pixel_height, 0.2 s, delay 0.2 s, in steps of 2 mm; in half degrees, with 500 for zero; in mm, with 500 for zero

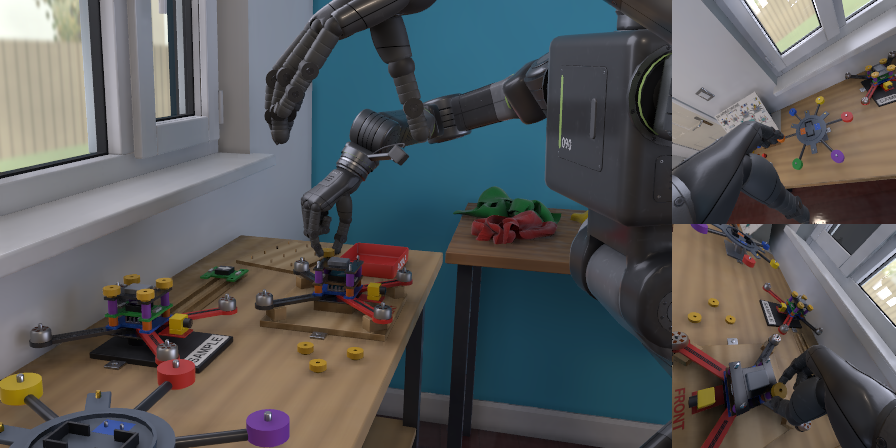R -9 327 1191, 1 100 0, -86 0 -51, 8, tips 15 30 124, 16 63 125, 7 44 70, -10 40 62, -21 40 56. L 14 58 596, 0 100 0, 100 0 8, 96, tips 15 12 123, 21 -106 124, 4 -106 125, -13 -107 122, -28 -104 102. Camera 1194, 0 23 97, 100 -2 0

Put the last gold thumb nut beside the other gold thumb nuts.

R326245435500465501492t501515496i502485495m500500495r500501495l500501497 L350126568500500500500
